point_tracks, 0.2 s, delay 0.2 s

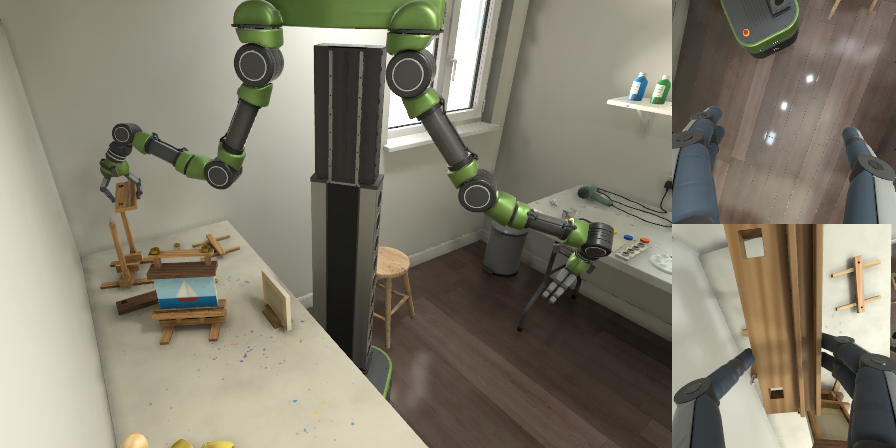R -761 -100 1484, 1 83 56, 92 -23 32, 64, tips 0 -39 145, 12 42 146, -12 42 146. L 696 204 1295, -30 79 54, 69 -21 69, 126, tips 0 75 145, 12 -74 147, -12 -74 147. Base. Camera 955, 1 -88 -47
0: (113.5, 165.1, 1.417)
1: (111.2, 197.8, 1.470)
2: (136.4, 193.0, 1.497)
3: (0.000, -0.039, 0.145)
4: (0.012, 0.042, 0.146)
5: (-0.012, 0.042, 0.146)
10: (580.0, 259.7, 1.230)
11: (563.5, 280.7, 1.346)
12: (548.6, 295.5, 1.245)
13: (0.000, 0.075, 0.145)
14: (0.012, -0.074, 0.147)
15: (-0.012, -0.074, 0.147)
base: (0.000, 0.000, 0.000)

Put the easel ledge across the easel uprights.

0: (107.4, 172.0, 1.414)
1: (105.2, 204.3, 1.464)
2: (126.1, 202.7, 1.478)
3: (0.000, -0.016, 0.140)
4: (0.012, 0.022, 0.143)
5: (-0.012, 0.022, 0.143)
10: (580.1, 259.7, 1.231)
11: (563.5, 280.8, 1.346)
12: (548.7, 295.6, 1.245)
